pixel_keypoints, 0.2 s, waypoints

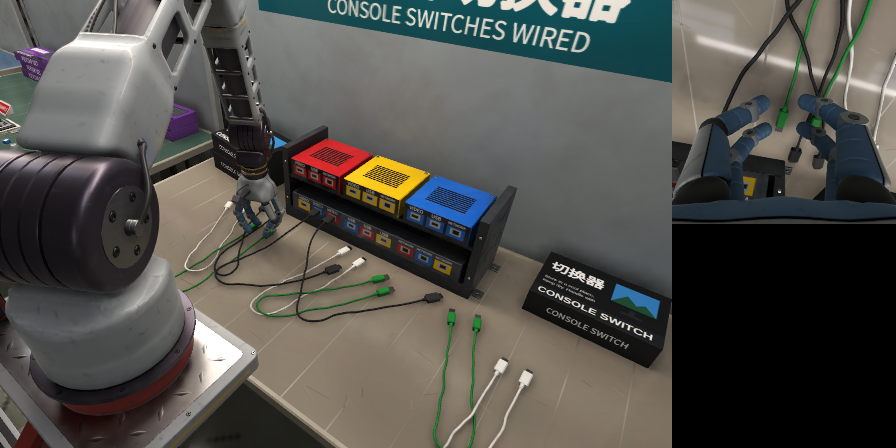R -189 4 1050, -2 80 59, -93 -22 28, 30, tips 18 -23 146, 18 23 146, -18 23 146, -18 -23 147. Base. Camera 1481, 2 -80 -59

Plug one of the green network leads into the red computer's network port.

R421447507432509508418504506i500500500m500500500r500500500 B500500500
